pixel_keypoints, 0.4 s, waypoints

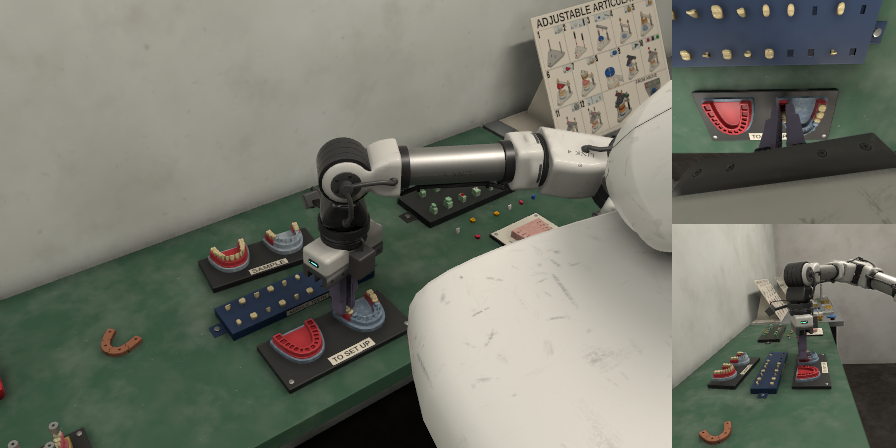R 11 113 935, 1 80 59, 70 -43 57, 7. Base. Camera 689, -1 -80 -60

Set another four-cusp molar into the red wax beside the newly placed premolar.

R507528508502628510511619505
